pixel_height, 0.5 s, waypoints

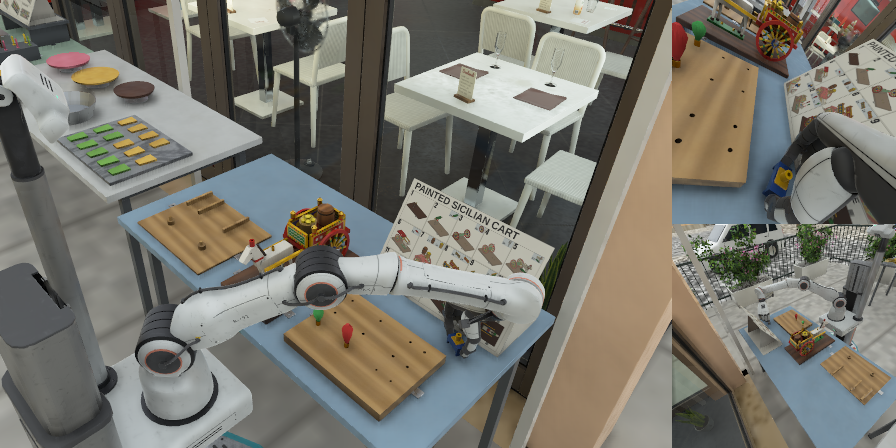R 335 1038 957, -1 100 0, -34 0 94, 28, tips 22 32 176, 22 100 178, 9 61 105, -14 57 94, -30 56 84. Base. Camera 1048, 2 59 81, 100 -3 0

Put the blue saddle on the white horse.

R458335026500500500482t501524496i502478495m500500491r500501492l501501493 B500500500
